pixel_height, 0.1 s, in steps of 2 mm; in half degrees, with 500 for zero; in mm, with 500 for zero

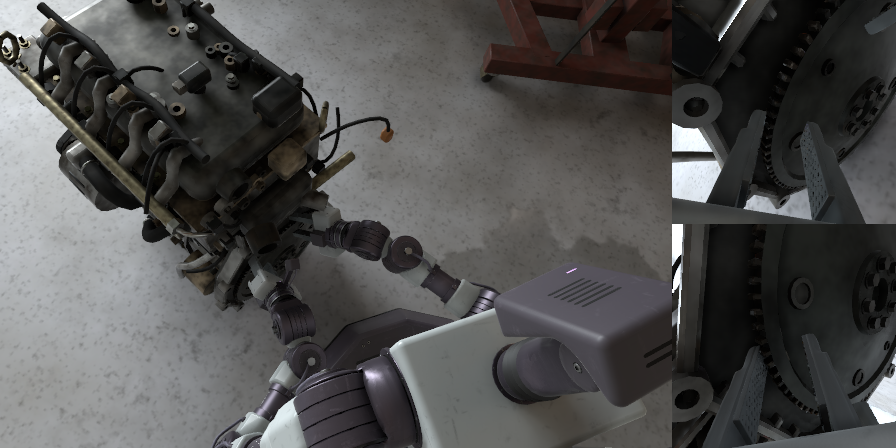R -11 1120 468, -74 56 38, 22 73 -64, 34. L -90 1122 368, -38 55 74, 71 69 -15, 34. Camera 1416, 8 92 39, 100 -8 0

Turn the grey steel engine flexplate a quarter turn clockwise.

R294227153508501493500 L253269141514500489500
